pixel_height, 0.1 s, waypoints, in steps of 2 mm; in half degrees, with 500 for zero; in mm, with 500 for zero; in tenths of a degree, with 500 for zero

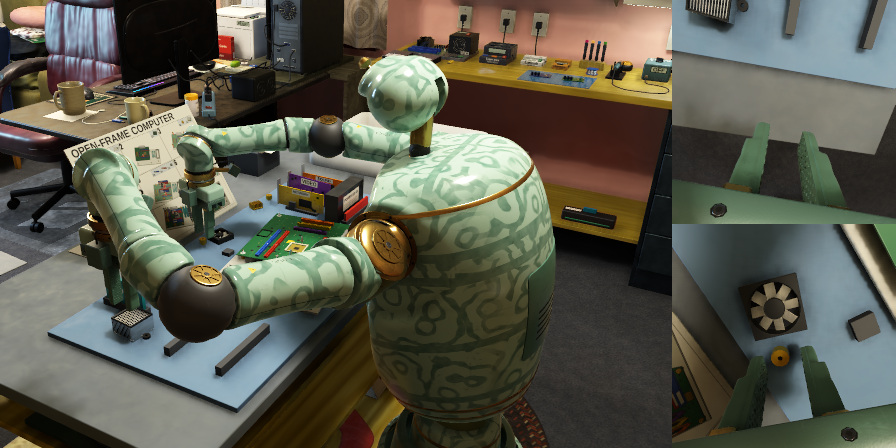R -295 724 1445, 0 100 1, 73 1 -68, 30. L -327 593 934, 1 100 0, 85 0 -52, 26. Base. Camera 1595, 1 44 90, 100 -2 0

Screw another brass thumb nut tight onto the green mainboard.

R202231432500501500500 L123298501500501500500 B500500500
